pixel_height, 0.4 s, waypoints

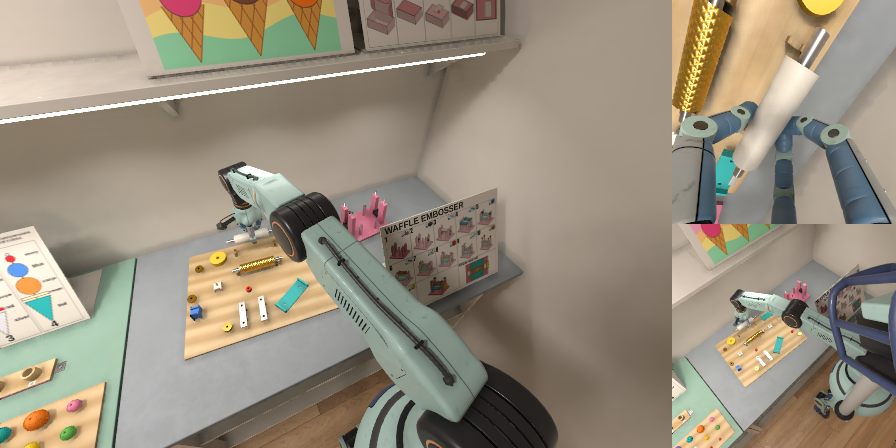R -296 667 598, -9 99 10, -33 -13 93, 19, tips 0 -38 149, 6 4 145, -6 3 145. Base. Camera 754, 0 72 69, 100 0 0

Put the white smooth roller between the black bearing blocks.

R289206163505493504485t500514497i489492492m510491492 B500500500
